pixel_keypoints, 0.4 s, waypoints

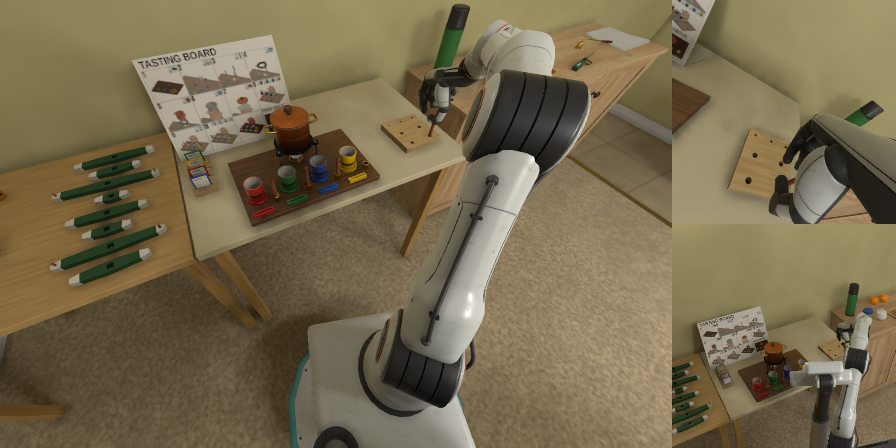R 298 -349 859, -2 55 84, -23 -82 53, 11, tips 24 44 155, 25 89 157, 9 62 105, -14 57 94, -31 55 84. Base. Camera 614, 0 -57 -82

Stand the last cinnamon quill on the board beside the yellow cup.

R612287537601343533598335533t500500501i500500500m500500500r500500499l501499499 B500500500
